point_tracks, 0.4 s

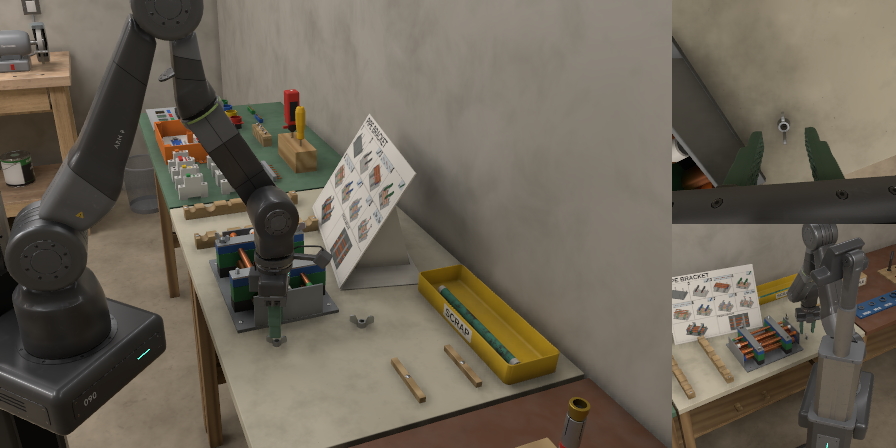R -110 184 1138, -2 90 44, 0 44 -90, 41. Base. Camera 724, 2 -89 -45
0: (273.7, 266.2, 1.085)
1: (276.8, 313.0, 1.165)
2: (273.9, 332.2, 1.111)
base: (0.000, 0.000, 0.000)

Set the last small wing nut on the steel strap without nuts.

0: (274.0, 280.4, 1.098)
1: (276.9, 326.7, 1.176)
2: (274.4, 344.3, 1.127)
